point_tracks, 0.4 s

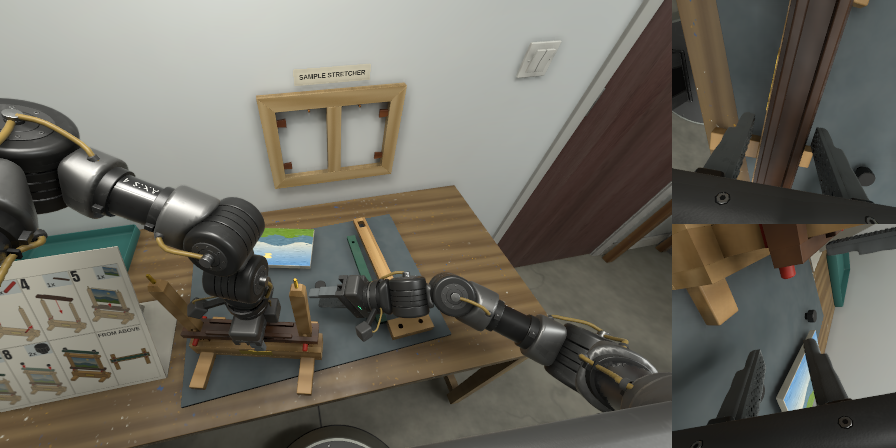R -38 171 667, -88 14 46, -44 -63 -65, 36. L -147 215 583, 0 67 75, 5 -75 66, 53. Base. Camera 697, 0 -66 -75
0: (366.7, 295.9, 0.612)
1: (324.1, 302.5, 0.685)
2: (312.6, 291.3, 0.649)
10: (249.3, 302.0, 0.494)
11: (266.2, 312.3, 0.608)
12: (258.5, 348.0, 0.559)
base: (0.000, 0.000, 0.000)

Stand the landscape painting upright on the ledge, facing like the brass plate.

0: (362.1, 259.0, 0.673)
1: (323.5, 273.8, 0.740)
2: (312.2, 262.4, 0.704)
10: (249.2, 266.1, 0.490)
11: (268.3, 285.4, 0.602)
12: (260.7, 318.6, 0.551)
